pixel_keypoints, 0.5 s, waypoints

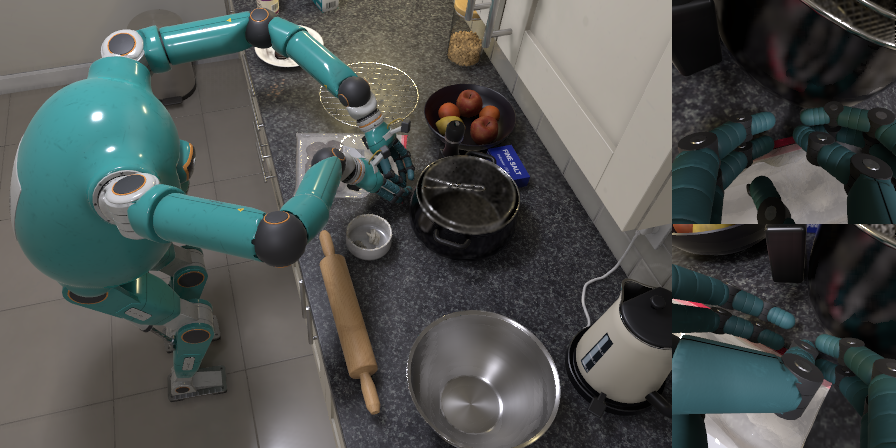R 142 -99 1471, 67 11 73, 45 72 -52, 51, tips 0 -35 146, 12 35 147, -12 33 146. L 160 -106 1470, 50 81 31, -40 54 -74, 15, tips 0 17 146, 12 -16 146, -12 -16 147. Camera 2038, 0 -61 -79

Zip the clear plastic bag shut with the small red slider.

R526426502552424501565452504t500500500i500498500m500501501 L543361508564431506569419509t500500500i500500500m500500500
